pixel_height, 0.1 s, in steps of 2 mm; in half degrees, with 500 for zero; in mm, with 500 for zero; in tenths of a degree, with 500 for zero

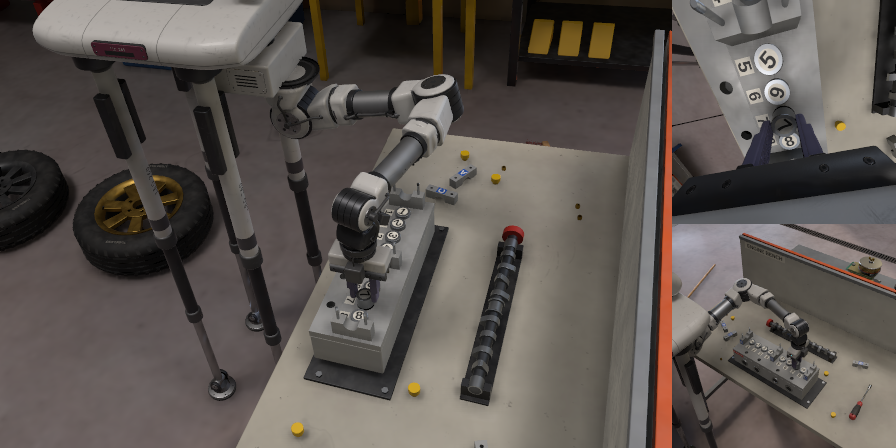R -56 1029 904, 0 100 1, 94 0 -34, 33. Base. Camera 1997, -7 68 73, 99 11 0

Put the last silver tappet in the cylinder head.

R364294482500500500489 B500500500
